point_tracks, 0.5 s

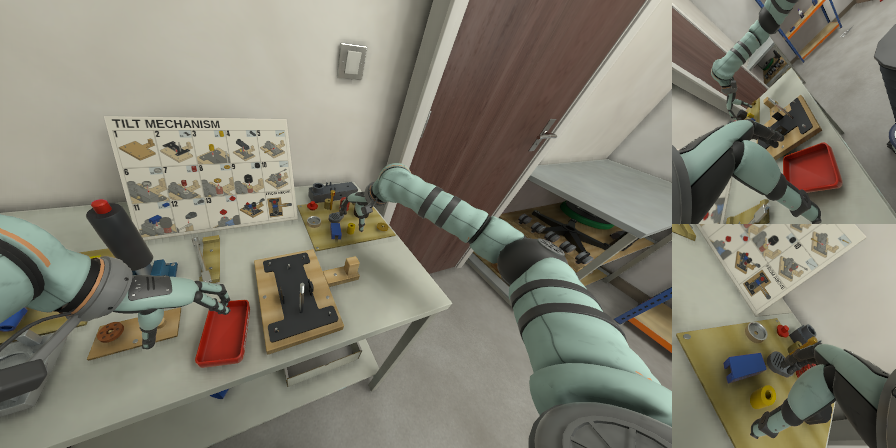R 48 -13 676, -12 76 64, -59 -57 57, 72, tips 13 -3 105, 20 82 105, 5 82 105. L -219 149 335, -12 76 64, -80 31 -51, 81, tips 13 10 103, 18 -89 104, 3 -90 105. Base. Head -25 25. Camera 464, 12 -76 -64
0: (358.5, 184.2, 0.599)
1: (361.1, 227.8, 0.649)
2: (341.7, 210.5, 0.702)
3: (0.013, -0.003, 0.105)
4: (0.020, 0.082, 0.105)
5: (0.005, 0.082, 0.105)
10: (157.4, 272.9, 0.258)
11: (146.9, 341.9, 0.309)
12: (223.9, 305.8, 0.361)
13: (0.013, 0.010, 0.103)
14: (0.018, -0.089, 0.104)
15: (0.003, -0.090, 0.105)
base: (0.000, 0.000, 0.000)
head: (-0.444, 0.444)

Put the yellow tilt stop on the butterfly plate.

0: (357.6, 188.6, 0.605)
1: (356.1, 227.6, 0.666)
2: (345.3, 217.7, 0.696)
3: (0.013, 0.016, 0.105)
4: (0.020, 0.059, 0.106)
5: (0.005, 0.059, 0.106)
10: (157.4, 272.9, 0.258)
11: (147.0, 341.9, 0.309)
12: (223.9, 305.8, 0.361)
